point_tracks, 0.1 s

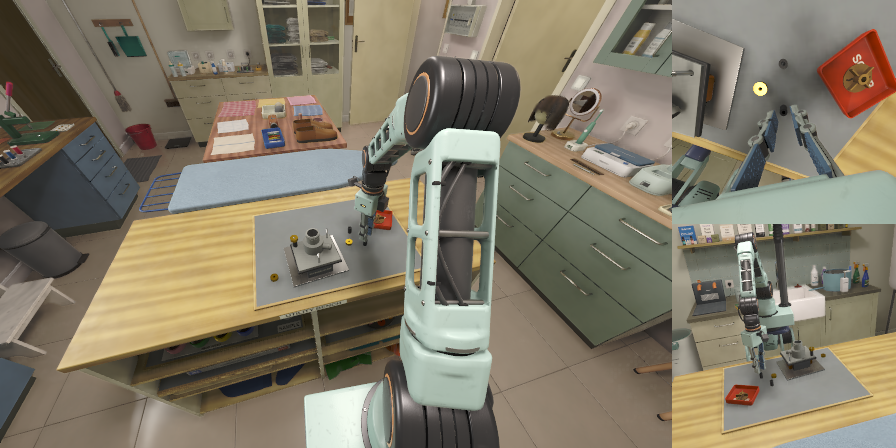R 104 31 809, -1 72 70, 57 -57 59, 25. Base. Camera 649, 0 -72 -69
0: (369.0, 205.1, 0.725)
1: (362.0, 236.0, 0.795)
2: (368.4, 228.2, 0.822)
base: (0.000, 0.000, 0.000)

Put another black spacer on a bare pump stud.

0: (368.9, 206.1, 0.726)
1: (362.0, 236.8, 0.797)
2: (368.4, 229.0, 0.823)
